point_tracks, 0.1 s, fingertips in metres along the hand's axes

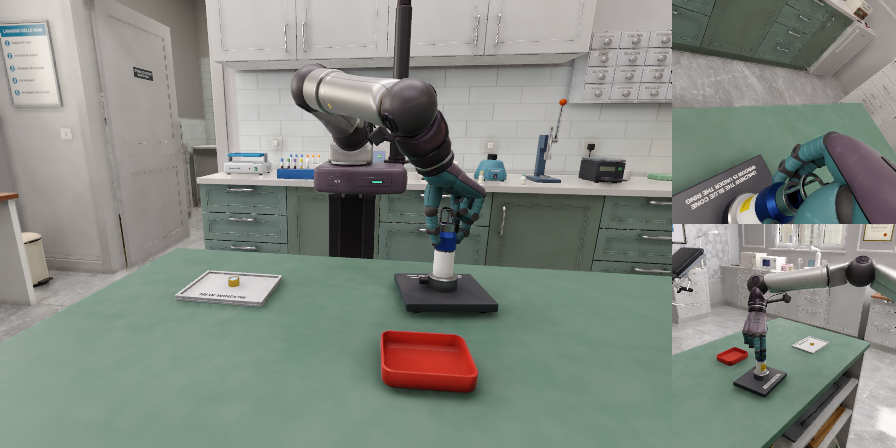R 189 21 622, -1 97 24, 85 -12 51, 28, tips 16 26 124, 24 69 125, 7 69 125, -10 43 56, -22 42 51. Camera 1131, 1 -97 -25
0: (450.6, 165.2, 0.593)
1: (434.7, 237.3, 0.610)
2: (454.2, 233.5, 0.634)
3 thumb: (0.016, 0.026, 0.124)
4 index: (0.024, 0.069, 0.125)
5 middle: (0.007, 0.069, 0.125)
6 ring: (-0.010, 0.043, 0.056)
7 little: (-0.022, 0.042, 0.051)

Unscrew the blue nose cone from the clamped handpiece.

0: (451.3, 164.5, 0.592)
1: (438.3, 236.0, 0.614)
2: (451.9, 233.3, 0.631)
3 thumb: (0.014, 0.043, 0.119)
4 index: (0.022, 0.062, 0.123)
5 middle: (0.007, 0.061, 0.122)
6 ring: (-0.011, 0.042, 0.056)
7 little: (-0.021, 0.041, 0.052)
